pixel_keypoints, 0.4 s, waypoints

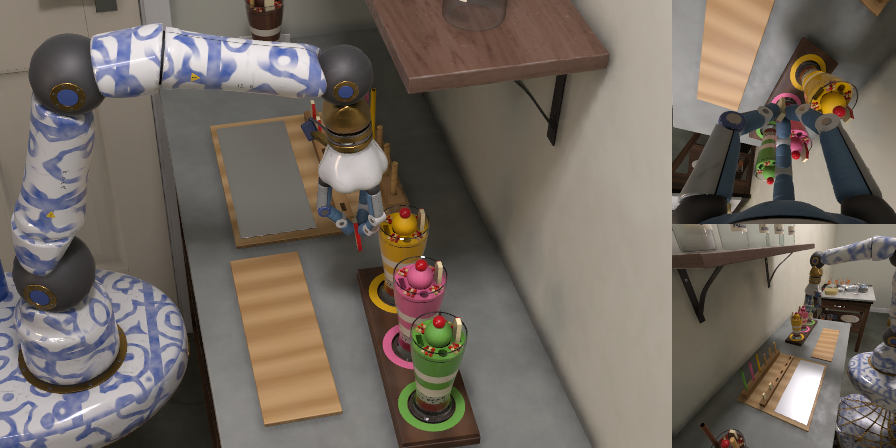R 32 -1 1515, 9 72 69, 98 -18 5, 6, tips 0 -14 148, 8 5 148, -9 4 146. Base. Camera 2053, 0 -74 -67

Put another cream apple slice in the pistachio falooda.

R560480403562586409577582408t500503499i499498499m501497499 B500500500
